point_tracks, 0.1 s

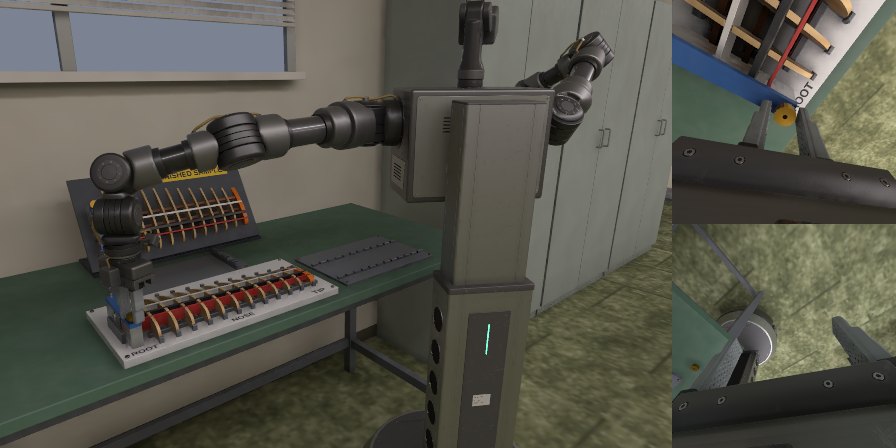R 653 -183 1802, 0 96 29, 96 -8 26, 110. L -413 183 1008, 1 96 29, 84 15 -52, 31. Base. Camera 1383, 0 -96 -29
0: (518.5, 139.3, 1.767)
1: (499.2, 173.5, 1.785)
2: (530.4, 171.6, 1.819)
10: (123.4, 258.0, 0.973)
11: (139.2, 316.4, 0.994)
12: (123.4, 310.3, 1.021)
base: (0.000, 0.000, 0.000)

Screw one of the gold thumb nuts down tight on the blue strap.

0: (518.6, 139.3, 1.767)
1: (499.3, 173.5, 1.785)
2: (530.4, 171.6, 1.819)
10: (123.5, 258.0, 0.973)
11: (134.3, 314.6, 1.002)
12: (128.1, 312.2, 1.013)
